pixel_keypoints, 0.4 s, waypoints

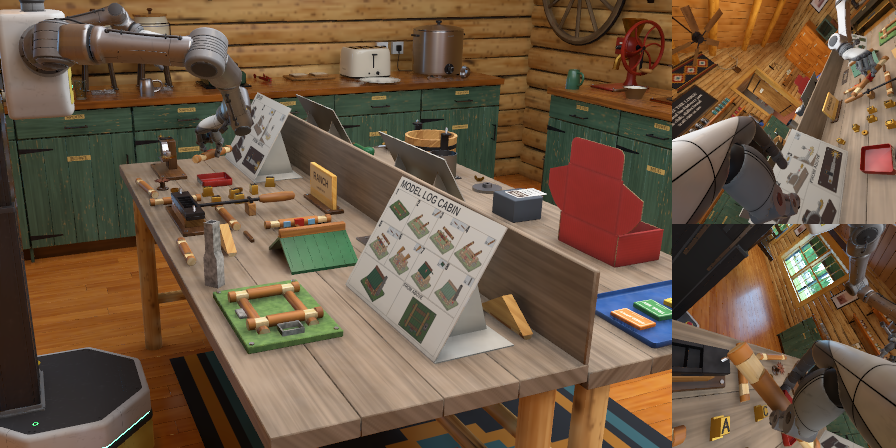R -397 -229 2367, 2 74 67, -92 -25 30, 11, tips 16 33 134, 17 70 135, 7 48 68, -11 47 60. L -637 -596 2772, 40 84 37, -85 19 49, 21, tips 14 -25 134, 16 -77 135, 6 -47 81, -11 -44 71. Base. Camera 729, 0 -95 -32

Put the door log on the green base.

R369339492370387493364386488t502517495i502483495m500499500r500500500 L314217500325265501335258499t500500500i500500500m500500500r500500500 B500500500
